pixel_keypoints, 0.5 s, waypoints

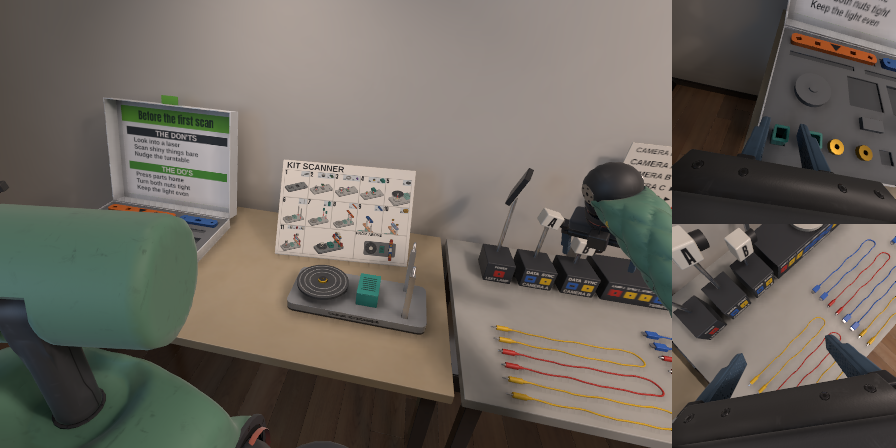R 568 70 788, 36 66 66, 71 26 -65, 110. L -843 20 1034, 11 27 96, 98 16 -15, 38. Base. Camera 679, 6 -86 -50

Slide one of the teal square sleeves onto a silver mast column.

R766492500 L169508520 B500500500
